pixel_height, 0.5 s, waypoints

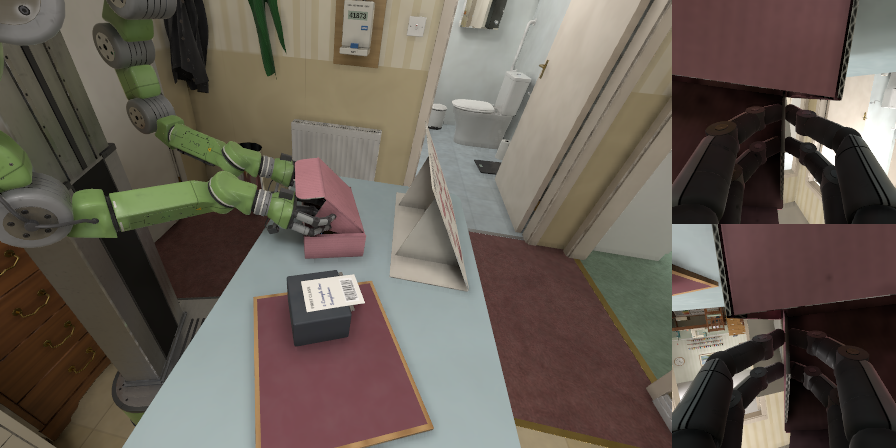R 9 440 591, 95 29 6, -3 -10 99, 0, tips 18 -4 145, 18 9 144, -18 8 144, -18 -6 143. L -19 441 792, 94 30 18, -22 10 97, 0, tips 18 5 146, 18 -7 146, -18 -7 146, -18 6 146. Base. Camera 553, 4 61 79, 100 -6 0

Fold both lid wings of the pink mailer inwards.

R328220112500500500513t500489501i500507501m500508501r500491501 L320179113500500500501t500477486i500533479m500531480r500468479 B500500500
